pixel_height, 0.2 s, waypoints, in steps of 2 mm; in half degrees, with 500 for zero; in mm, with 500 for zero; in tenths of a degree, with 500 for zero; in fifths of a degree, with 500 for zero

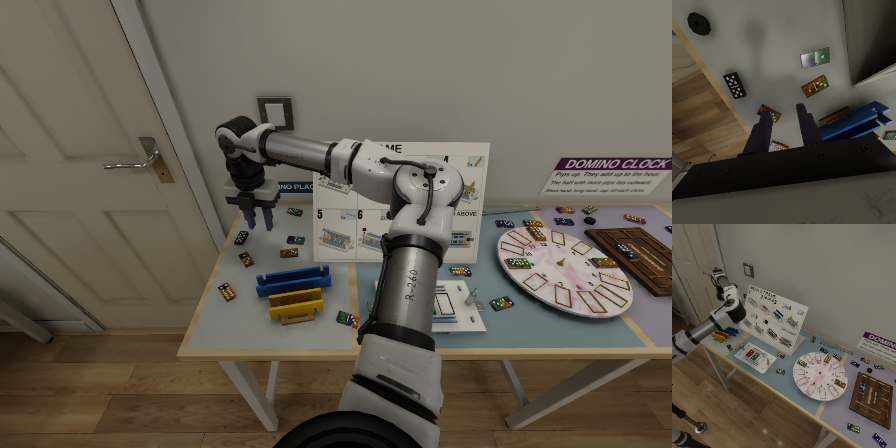R -187 436 494, 0 100 0, 99 0 -15, 35. Base. Head 6 41. Camera 1386, 0 66 75, 100 0 0

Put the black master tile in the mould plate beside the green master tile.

R244217473500502501500 B500500500
